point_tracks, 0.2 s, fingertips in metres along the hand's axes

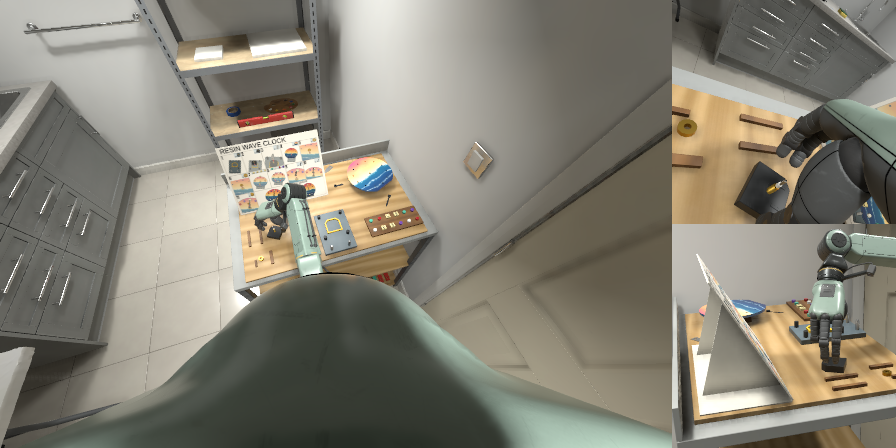R -266 15 968, 0 53 85, -98 -18 11, 68, tips 20 13 149, 31 100 150, 8 99 150, -14 49 80. Base. Camera 890, 0 -53 -85
0: (264.8, 210.3, 0.866)
1: (282.0, 228.5, 0.963)
2: (262.4, 224.7, 0.973)
3 thumb: (0.020, 0.013, 0.149)
4 index: (0.031, 0.100, 0.150)
5 middle: (0.008, 0.099, 0.150)
6 ring: (-0.014, 0.049, 0.080)
base: (0.000, 0.000, 0.000)

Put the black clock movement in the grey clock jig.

0: (265.9, 213.0, 0.880)
1: (282.8, 230.7, 0.977)
2: (263.5, 226.8, 0.987)
